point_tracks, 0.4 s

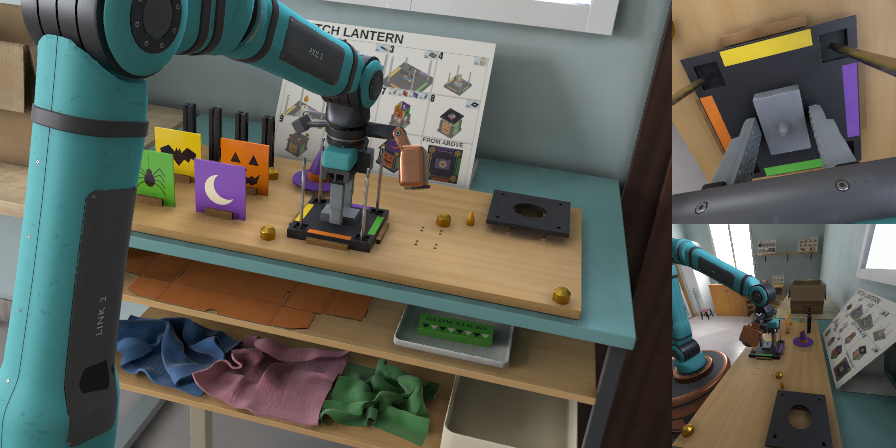R 8 -24 1313, -7 90 44, 27 -40 87, 47. Camera 607, 7 -90 -44
0: (345.1, 141.4, 1.261)
1: (334.5, 216.7, 1.284)
2: (345.2, 201.3, 1.342)

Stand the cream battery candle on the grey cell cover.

0: (347.1, 93.4, 1.226)
1: (336.6, 171.7, 1.250)
2: (347.1, 157.7, 1.308)
